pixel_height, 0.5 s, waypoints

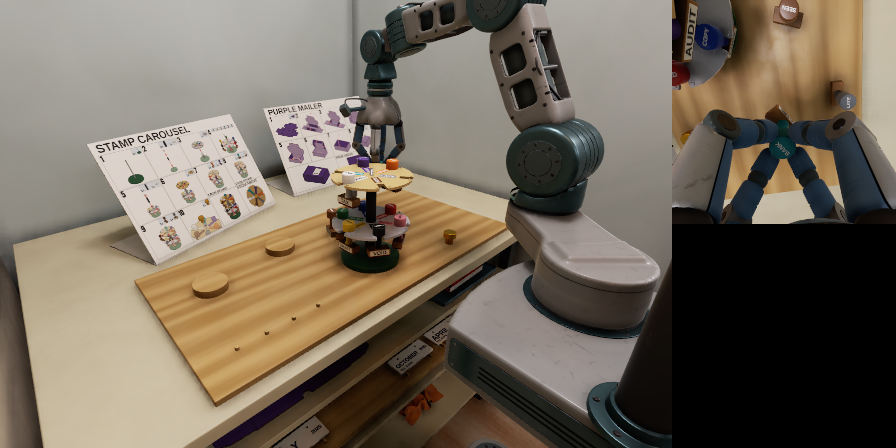R 100 271 923, 0 100 0, 25 0 97, 20, tips 0 -21 157, 19 0 157, 0 18 157, -20 0 157. Base. Camera 452, -1 43 90, 100 2 0

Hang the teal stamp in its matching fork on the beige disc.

R322154234500503500485t500511495i483500491m500482490r518500491 B500500500
